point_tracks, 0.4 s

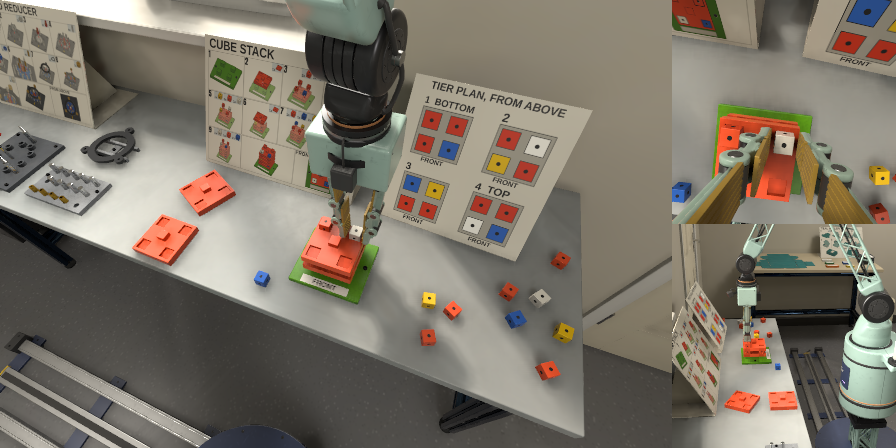R 38 7 635, 5 58 81, 93 28 -26, 34. Camera 619, -4 -59 -81
0: (355.4, 183.7, 0.538)
1: (342.1, 222.6, 0.642)
2: (368.6, 230.6, 0.628)

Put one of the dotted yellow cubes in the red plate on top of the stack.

0: (360.0, 169.4, 0.505)
1: (345.6, 212.2, 0.610)
2: (372.9, 222.0, 0.594)
